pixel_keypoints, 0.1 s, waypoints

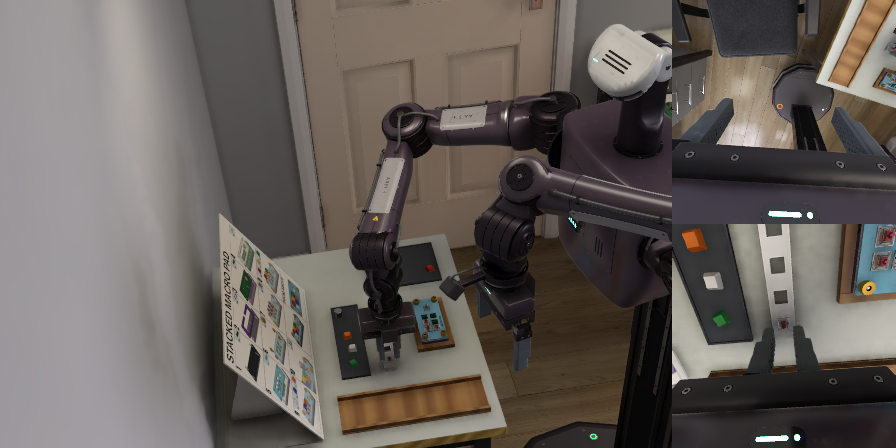R 111 269 1974, 9 76 65, 99 -14 3, 20. L 255 171 1449, 9 76 65, -33 -59 74, 110. Base. Camera 1532, -9 -76 -65

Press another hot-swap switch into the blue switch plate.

R549630500542690500561686500 L665580500 B500500500
